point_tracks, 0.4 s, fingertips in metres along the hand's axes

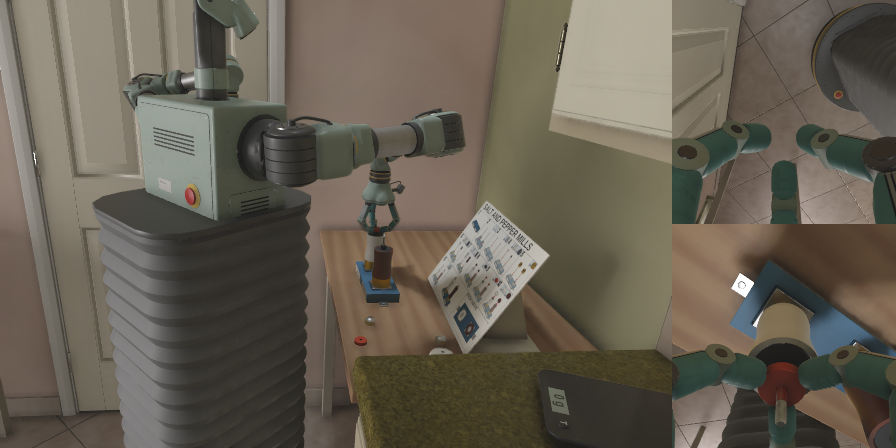R 115 21 1371, -5 94 33, 18 33 -93, 23, tips 0 -21 132, 16 9 132, -17 9 132. L -316 -205 1410, -4 94 33, 76 24 -60, 21, tips 0 18 146, 16 -9 146, -16 -9 146. Base. Camera 605, 4 -94 -33
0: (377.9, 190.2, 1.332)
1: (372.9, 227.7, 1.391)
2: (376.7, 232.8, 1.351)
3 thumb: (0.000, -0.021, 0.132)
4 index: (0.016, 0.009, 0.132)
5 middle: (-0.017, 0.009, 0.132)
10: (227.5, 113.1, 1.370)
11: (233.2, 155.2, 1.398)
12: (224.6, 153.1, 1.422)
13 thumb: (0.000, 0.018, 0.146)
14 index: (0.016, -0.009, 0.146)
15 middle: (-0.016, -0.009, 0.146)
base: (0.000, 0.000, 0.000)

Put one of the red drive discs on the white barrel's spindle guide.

0: (377.9, 190.3, 1.332)
1: (373.0, 227.9, 1.390)
2: (376.6, 232.7, 1.352)
3 thumb: (0.000, -0.021, 0.131)
4 index: (0.016, 0.009, 0.131)
5 middle: (-0.017, 0.008, 0.131)
10: (227.5, 113.0, 1.370)
11: (235.6, 155.7, 1.391)
12: (222.3, 152.5, 1.428)
13 thumb: (0.000, 0.030, 0.146)
14 index: (0.026, -0.015, 0.146)
15 middle: (-0.026, -0.015, 0.146)
